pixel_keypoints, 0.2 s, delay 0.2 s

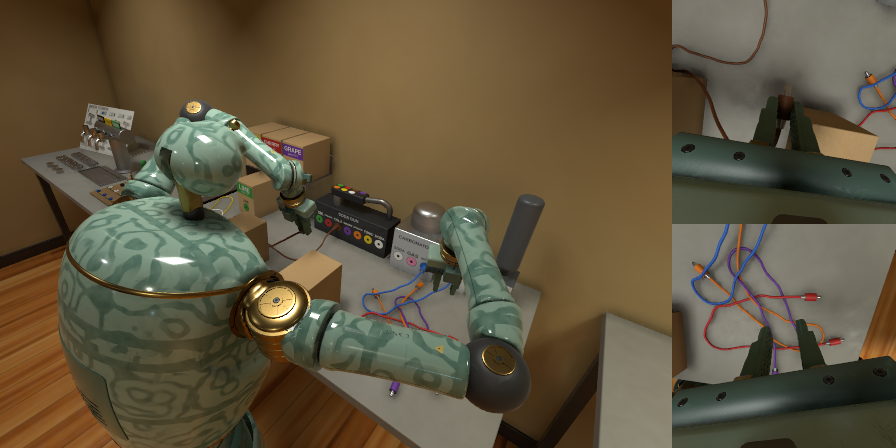R 262 154 798, 4 71 70, 96 18 -23, 29. L -95 15 1001, 16 68 72, 79 35 -50, 16. Base. Camera 732, 4 -86 -51

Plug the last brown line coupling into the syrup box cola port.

R617545500596590500617596500 L458463500470508504466504496 B437560501
